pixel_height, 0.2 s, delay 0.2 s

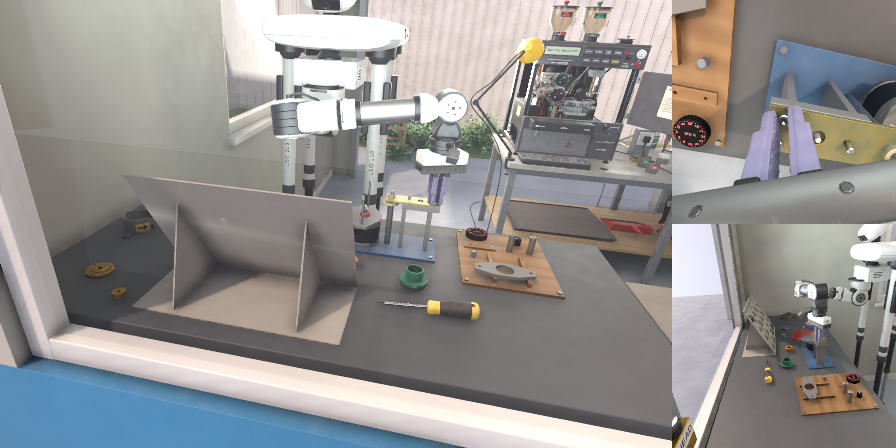R 258 366 933, 0 100 0, -97 0 -22, 9. Base. Camera 517, 2 43 90, 100 -4 0

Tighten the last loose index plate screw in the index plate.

R435199151500613500491 B500500500
